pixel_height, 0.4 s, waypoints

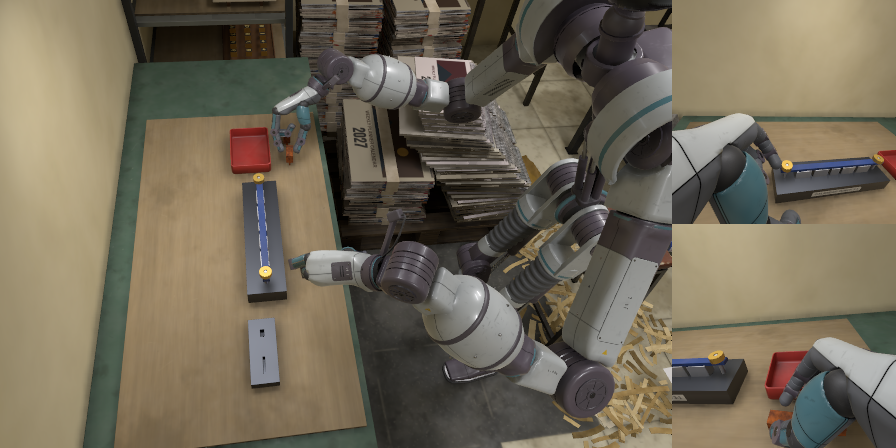R -66 1064 1071, -2 79 -62, -100 0 3, 10, tips 21 37 153, 23 80 155, 9 54 93. L 28 924 606, -12 78 61, 98 -1 21, 38, tips 22 -18 143, 22 -98 145, 9 -54 93. Camera 1126, 5 80 60, 100 -6 0

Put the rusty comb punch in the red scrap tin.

R288150045500501500493t501508498i501493498m500500499 L321258202500500500501t500500500i500500500m500500500
